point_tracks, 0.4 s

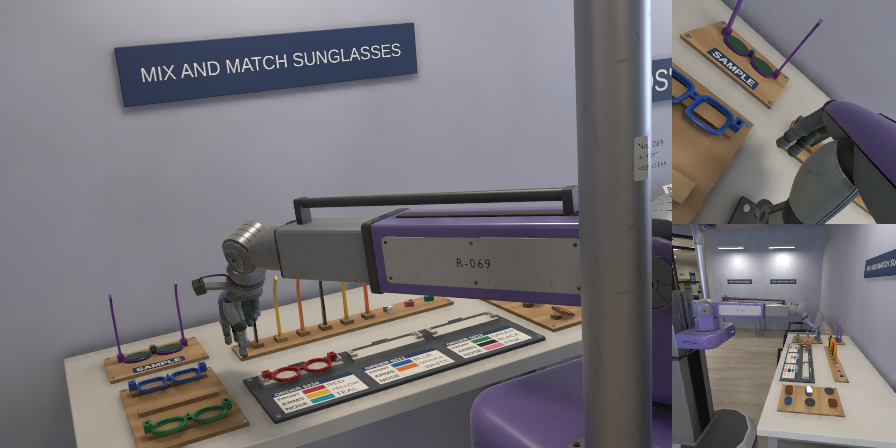R -177 214 1246, 10 97 23, -40 -17 90, 56, tips 15 12 122, 24 83 123, 6 83 123, -9 32 78, -18 33 70. Base. Camera 534, -10 -97 -22
0: (227.7, 278.6, 1.219)
1: (242.7, 349.0, 1.211)
2: (231.2, 335.2, 1.280)
3: (0.015, 0.012, 0.122)
4: (0.024, 0.083, 0.123)
5: (0.006, 0.083, 0.123)
6: (-0.009, 0.032, 0.078)
7: (-0.018, 0.033, 0.070)
base: (0.000, 0.000, 0.000)

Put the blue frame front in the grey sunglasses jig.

0: (179.8, 283.3, 1.222)
1: (194.9, 353.4, 1.216)
2: (185.6, 339.2, 1.284)
4: (0.024, 0.084, 0.123)
6: (-0.009, 0.032, 0.077)
7: (-0.018, 0.033, 0.071)
